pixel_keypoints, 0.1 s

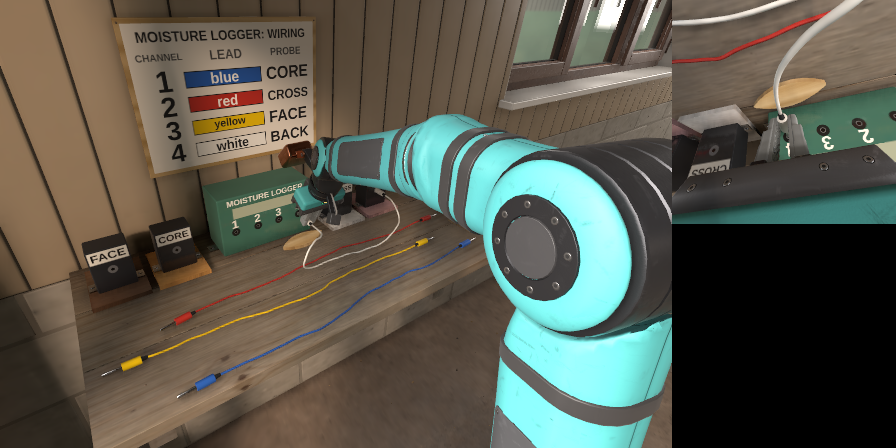R -69 -12 940, -30 52 80, -82 28 -50, 13. Camera 540, 2 -86 -51

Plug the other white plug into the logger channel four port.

R482444513472485509465489515
